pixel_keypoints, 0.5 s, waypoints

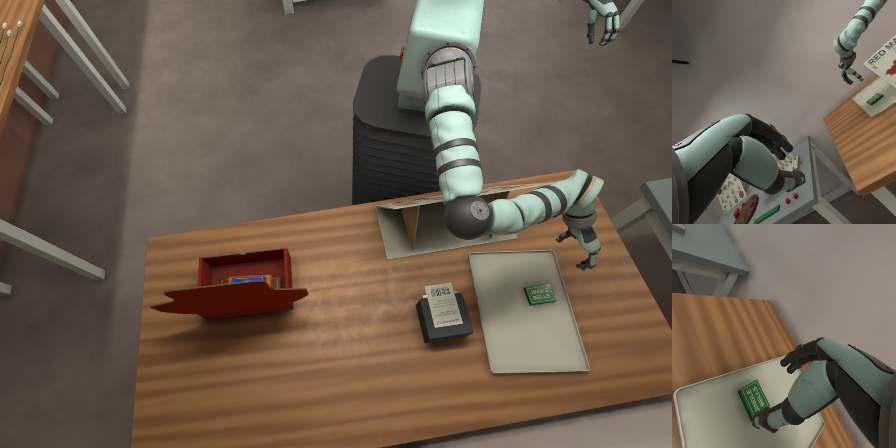R 603 70 903, 3 43 90, 50 78 -38, 63, tips 13 1 105, 18 77 105, 4 77 105. L 749 -525 1009, 17 80 57, -28 -52 81, 26, tips 13 -20 105, 18 -59 105, 3 -59 106. Base. Camera 1053, -4 -43 -90

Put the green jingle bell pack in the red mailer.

R743570563710568558725615552t500500500i500500500m500500500 L770153500753224496765226503t500500500i500501500m500500500 B500500500
